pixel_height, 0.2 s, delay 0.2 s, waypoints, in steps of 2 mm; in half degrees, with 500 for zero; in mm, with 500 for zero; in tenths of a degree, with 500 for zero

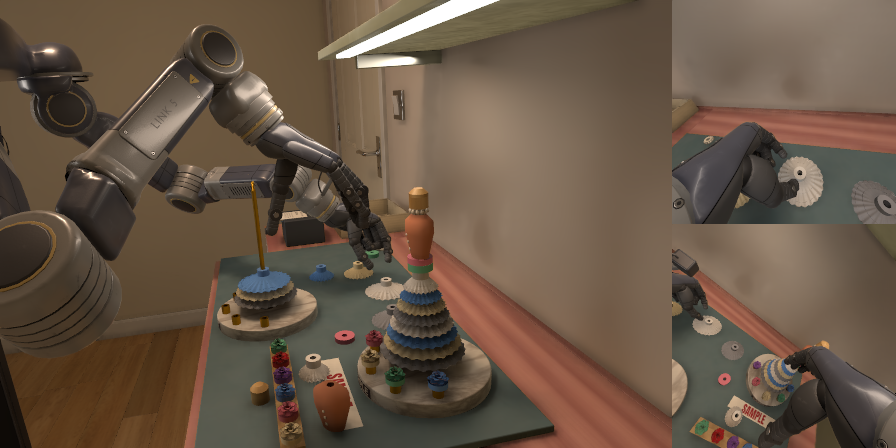R -40 166 611, 0 100 0, 98 0 19, 96, tips 15 -12 123, 21 106 124, 4 106 125, -13 107 122, -28 104 102. L 61 332 899, 31 87 -39, -78 0 -62, 20, tips 15 -22 124, 15 -72 126, 7 -43 74, -10 -40 66, -21 -39 59. Base. Camera 1245, -2 27 96, 100 7 0

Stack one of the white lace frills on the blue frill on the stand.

R314221539500500500500 L378262453500500500499t500500500i500500500m500499499r500501498l499500499 B501500500
